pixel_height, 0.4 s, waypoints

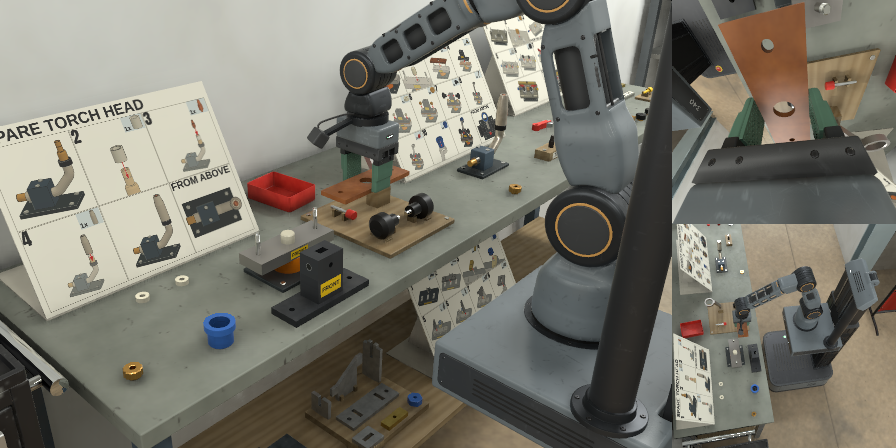R 55 469 1117, 0 100 1, -72 -1 69, 56. Base. Camera 616, 0 45 89, 100 -1 0

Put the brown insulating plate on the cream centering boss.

R325202136499500501490 B500500500
